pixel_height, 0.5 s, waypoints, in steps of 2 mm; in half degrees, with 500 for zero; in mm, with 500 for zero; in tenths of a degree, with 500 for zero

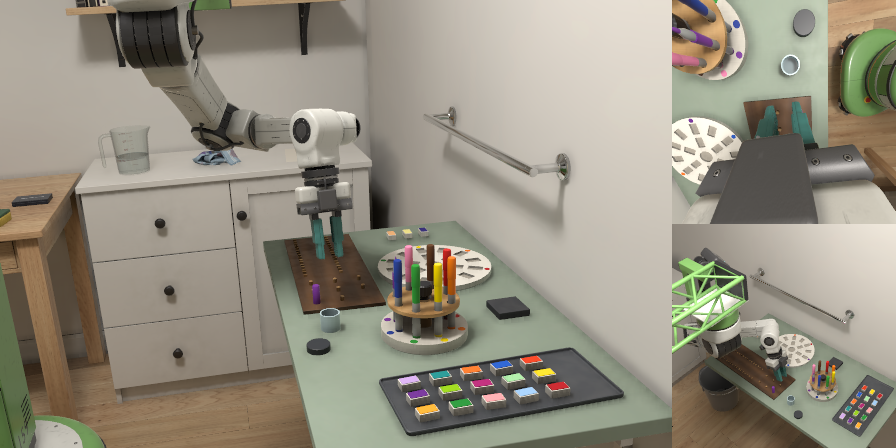R -34 450 1194, 7 97 -24, -97 1 -24, 23. Base. Camera 1334, -2 32 95, 100 5 0

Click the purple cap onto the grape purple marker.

R314275412528516506500 B500500500
